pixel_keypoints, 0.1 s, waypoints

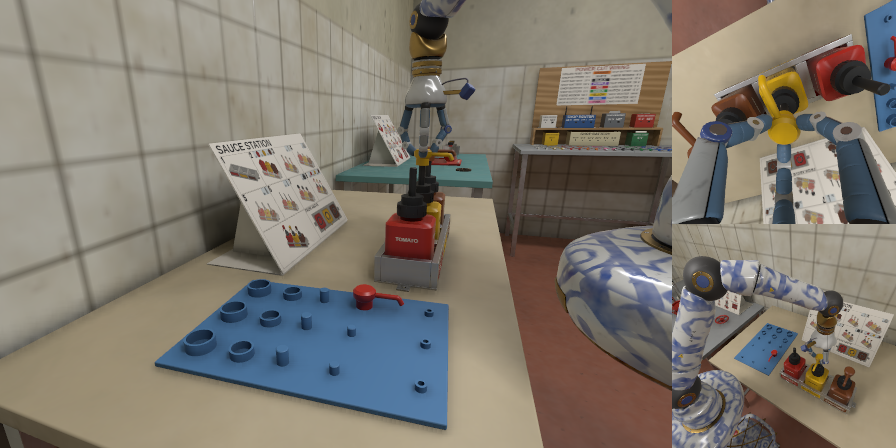R 189 -160 787, 2 96 28, -95 11 -29, 31, tips 0 -24 145, 20 12 145, -20 12 145. Base. Camera 314, -2 -96 -29

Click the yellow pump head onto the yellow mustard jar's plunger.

R588309502593395501578396506t500525487i469482479m531483479 B500500500
